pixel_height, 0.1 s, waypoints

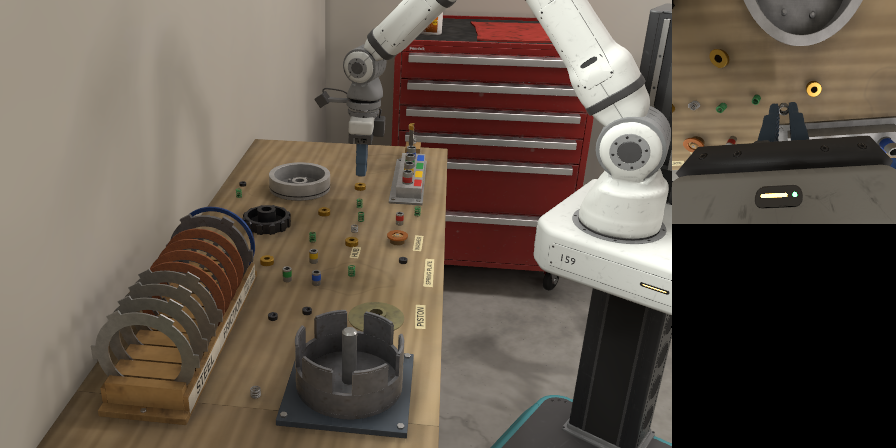R 55 596 1486, -1 100 1, 13 0 99, 12. Base. Camera 666, 0 44 90, 100 0 0

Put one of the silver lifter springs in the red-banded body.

R380152100500500500488
